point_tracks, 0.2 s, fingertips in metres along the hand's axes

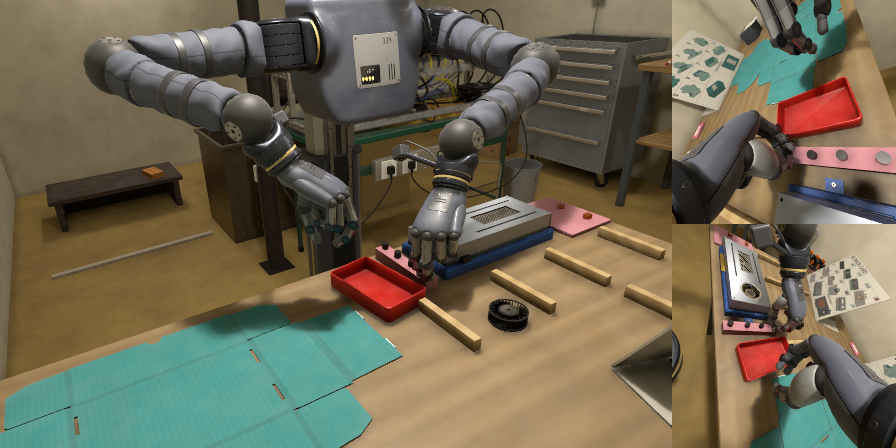R -14 20 791, 5 90 43, 99 3 -17, 20, tips 15 29 124, 24 64 125, 6 64 125, -10 40 66, -22 39 60. L 155 75 829, 5 90 43, 49 -39 78, 3, tips 15 -37 124, 24 -55 125, 6 -55 126, -10 -43 56, -22 -42 51. Base. Camera 468, -4 -90 -43
0: (322.3, 164.7, 0.740)
1: (314.3, 235.0, 0.794)
2: (338.7, 235.8, 0.788)
3 thumb: (0.015, 0.029, 0.124)
4 index: (0.024, 0.064, 0.125)
5 middle: (0.006, 0.064, 0.125)
6 ring: (-0.010, 0.040, 0.066)
7 little: (-0.022, 0.039, 0.060)
10: (428.6, 201.8, 0.778)
11: (428.5, 263.8, 0.838)
12: (423.7, 270.2, 0.820)
13 thumb: (0.015, -0.037, 0.124)
14 index: (0.024, -0.055, 0.125)
15 middle: (0.006, -0.055, 0.126)
16 ring: (-0.010, -0.043, 0.056)
17 little: (-0.022, -0.042, 0.051)
base: (0.000, 0.000, 0.000)

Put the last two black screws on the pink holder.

0: (322.3, 164.7, 0.740)
1: (314.4, 235.0, 0.794)
2: (338.7, 235.8, 0.788)
3 thumb: (0.015, 0.030, 0.124)
4 index: (0.024, 0.065, 0.125)
5 middle: (0.006, 0.065, 0.126)
7 little: (-0.021, 0.039, 0.060)
10: (428.5, 204.2, 0.780)
11: (428.0, 266.5, 0.839)
12: (423.9, 271.9, 0.823)
13 thumb: (0.017, -0.050, 0.120)
14 index: (0.022, -0.045, 0.122)
15 middle: (0.006, -0.051, 0.125)
17 little: (-0.021, -0.041, 0.052)
